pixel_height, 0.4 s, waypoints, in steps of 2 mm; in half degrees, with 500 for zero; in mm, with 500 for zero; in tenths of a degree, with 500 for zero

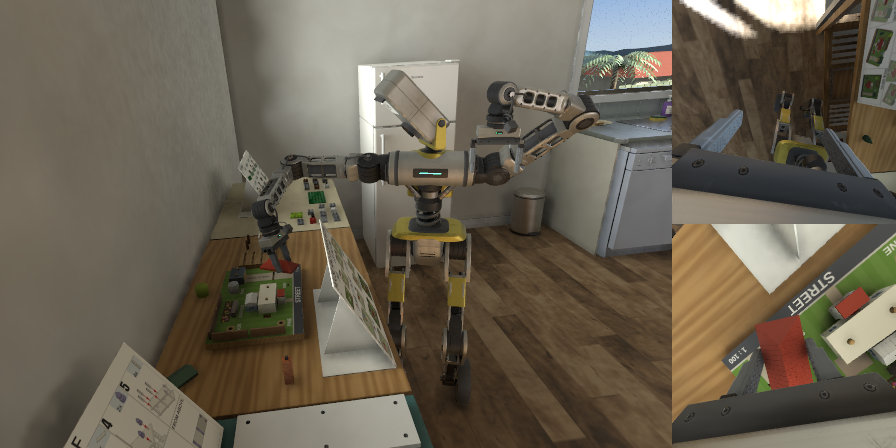R -219 666 1238, 24 97 -9, -36 0 -93, 58. L 442 331 1142, 0 100 0, -97 0 23, 110. Base. Camera 1540, -2 39 92, 100 5 0

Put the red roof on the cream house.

R274270438500552500490
